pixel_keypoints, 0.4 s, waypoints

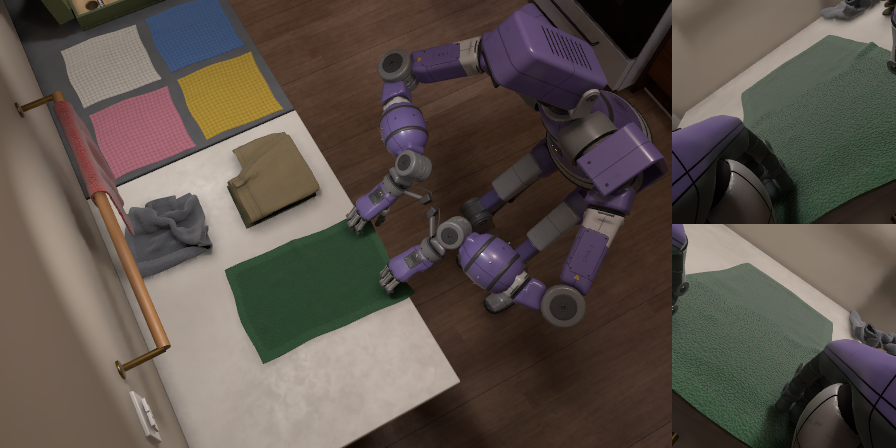R 87 7 1771, -10 51 85, -88 35 -31, 40, tips 15 19 124, 21 74 125, 4 74 125, -12 75 121. L 153 134 1709, -13 46 88, 88 -35 31, 40, tips 15 -19 124, 21 -74 125, 4 -74 125, -13 -75 122. Base. Camera 2415, 0 -44 -90

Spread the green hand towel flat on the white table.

R538467503542497503520510502t500500500i500500500m499500501r500499500 L569548503569570503548585502t500500500i500500500m500500500r500500500 B500500500
